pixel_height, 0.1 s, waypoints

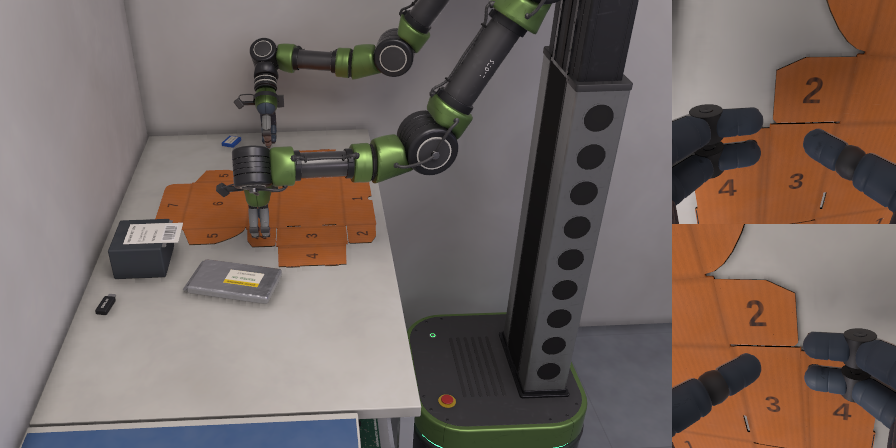R -193 830 1690, 1 98 -21, -5 21 98, 25, tips 0 -23 129, 12 20 131, -12 20 131. L -176 831 1297, -1 98 21, -4 -21 98, 24, tips 0 21 130, 12 -21 131, -12 -21 131. Base. Camera 892, -1 54 84, 100 2 0

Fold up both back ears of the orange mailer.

R268144061500500500496t500501500i500499500m500499500 L261224061499500500493t500497498i500504500m500505500 B500500500
